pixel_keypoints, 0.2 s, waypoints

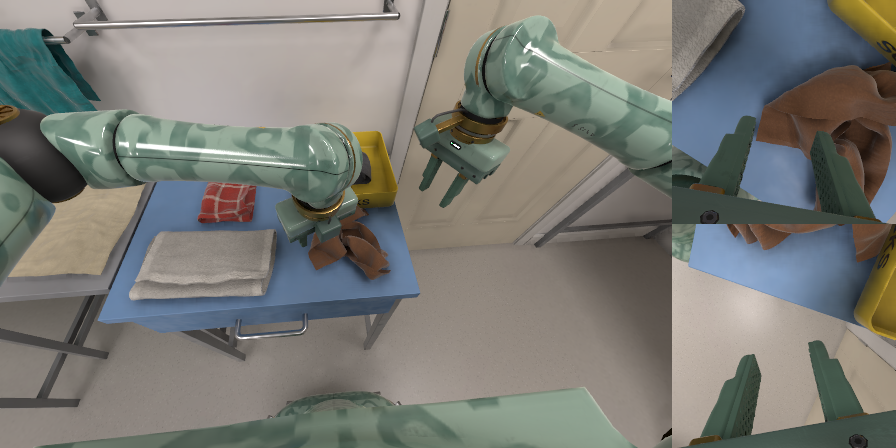R 180 -58 461, -10 61 79, -60 -66 45, 38. L -37 18 467, -9 41 91, 87 -40 27, 43. Base. Head -5 55. Camera 1281, 0 -57 -82

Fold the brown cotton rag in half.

R621349538610446545580427526 L491481577496513560473544544 B500500500
